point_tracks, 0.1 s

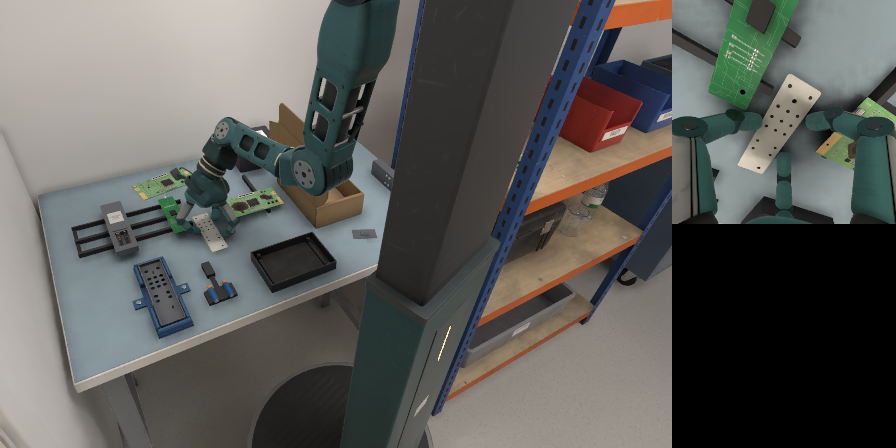R -295 10 1101, -7 77 64, 85 -29 44, 56, tips 0 -36 142, 31 18 142, -31 18 142. Base. Camera 1555, 7 -77 -64
0: (206.0, 185.8, 1.024)
1: (195.9, 231.7, 1.084)
2: (226.6, 222.4, 1.117)
3: (0.000, -0.036, 0.142)
4: (0.031, 0.018, 0.142)
5: (-0.031, 0.018, 0.142)
base: (0.000, 0.000, 0.000)

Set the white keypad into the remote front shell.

0: (206.2, 187.1, 1.026)
1: (199.5, 231.8, 1.090)
2: (223.5, 224.5, 1.116)
3: (0.000, -0.025, 0.136)
4: (0.023, 0.013, 0.136)
5: (-0.023, 0.013, 0.136)
